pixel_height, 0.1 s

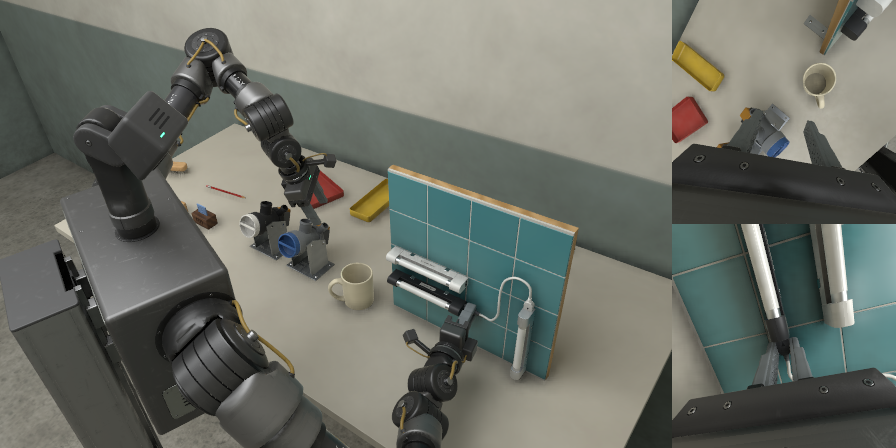R 205 956 897, 50 0 87, 1 -100 -1, 17. L -117 828 1145, 29 94 15, -23 22 -95, 59. Base. Camera 1081, -6 61 79, 100 9 0

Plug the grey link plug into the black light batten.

R463309126500498500484 L317208252500500500500 B500500500
